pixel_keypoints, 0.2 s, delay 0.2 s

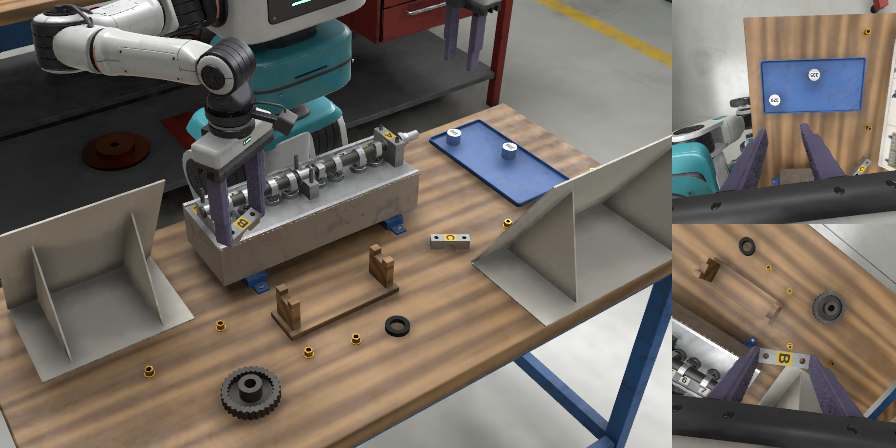R -143 -3 1236, 0 79 62, -52 53 -67, 71. L 251 -332 1650, 0 78 62, 64 48 -60, 50. Base. Camera 995, 0 -78 -62

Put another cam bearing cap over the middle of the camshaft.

R406378525426451524403498528 L629168500
